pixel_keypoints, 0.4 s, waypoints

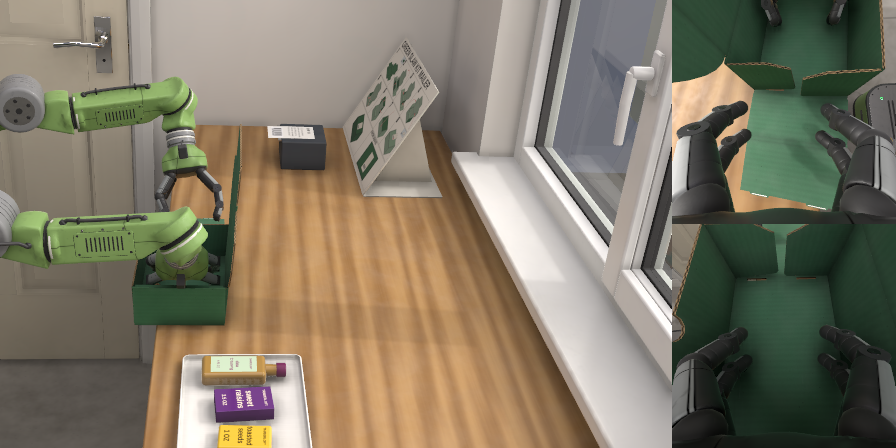R -286 103 1750, -11 34 93, 99 2 11, 80, tips 18 -48 147, 18 48 147, -18 49 146, -18 -48 147. L -294 -14 1906, 17 98 -12, -98 15 -13, 81, tips 18 48 146, 18 -49 147, -18 -48 146, -18 48 147. Base. Camera 954, 7 -88 -47

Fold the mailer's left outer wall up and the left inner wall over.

R345561504319588503375589504t500500499i500500500m500501501r500504502 L348402505334491505379481505t500499500i500501500m500499500r500501500 B500500501
